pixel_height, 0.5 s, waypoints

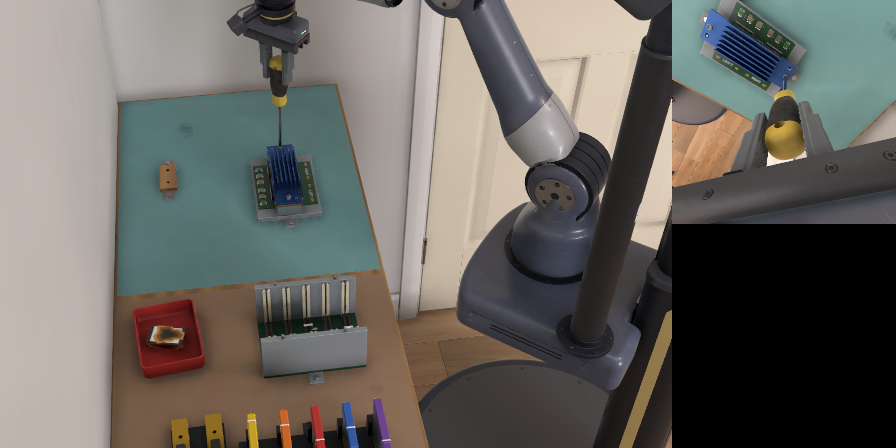R -105 1029 1477, -1 100 0, -85 -1 52, 31. Base. Camera 1245, 0 69 72, 100 0 0

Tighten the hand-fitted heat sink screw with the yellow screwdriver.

R275073214499633499469
